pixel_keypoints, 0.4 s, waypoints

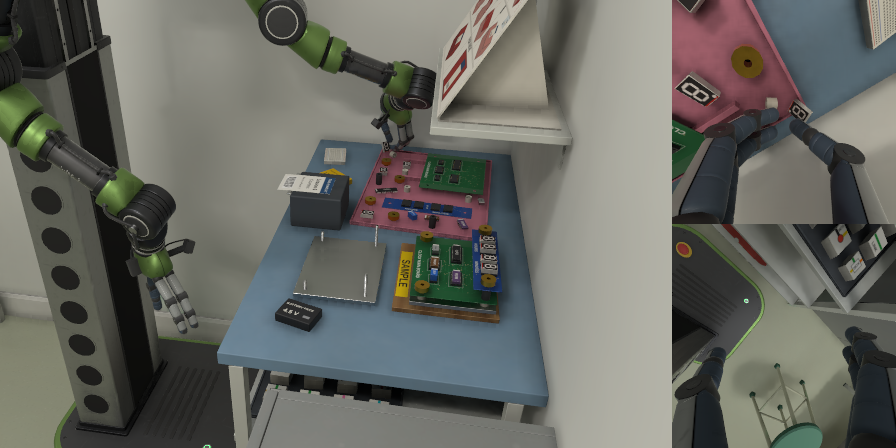R -319 172 1233, 22 91 34, 60 15 -79, 126, tips 0 -75 146, 12 74 147, -12 74 147. L 151 -218 1662, 2 60 80, -66 -60 46, 12, tips 0 15 146, 12 -14 147, -12 -14 147. Base. Camera 1503, 2 -86 -51

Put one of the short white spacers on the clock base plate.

R316548500i500500500m500500500 L559326501551370502562382500t500500500i500500500m500500500
